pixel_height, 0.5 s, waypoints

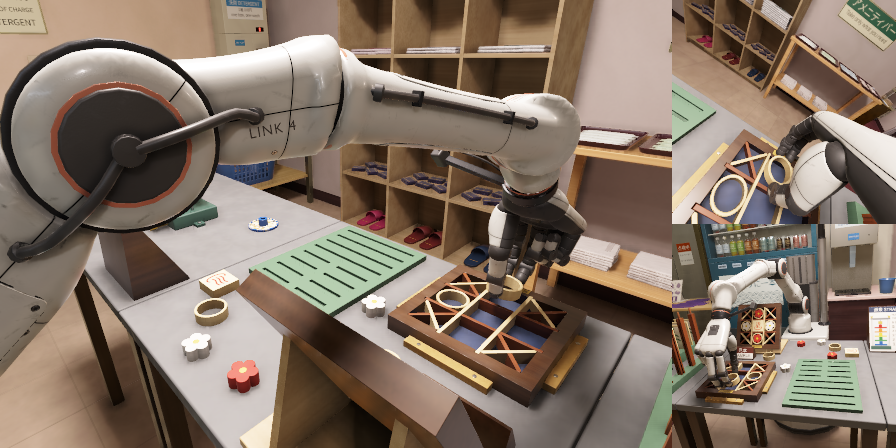R 276 353 566, -8 100 1, 71 5 70, 47, tips 21 33 176, 34 101 178, 9 101 178, -14 61 79, -31 60 72. Base. Camera 416, -1 40 92, 100 2 0

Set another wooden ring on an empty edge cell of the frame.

R506282056499500498485t501509498i499496499m500496499r500500500l501500500 B500500500
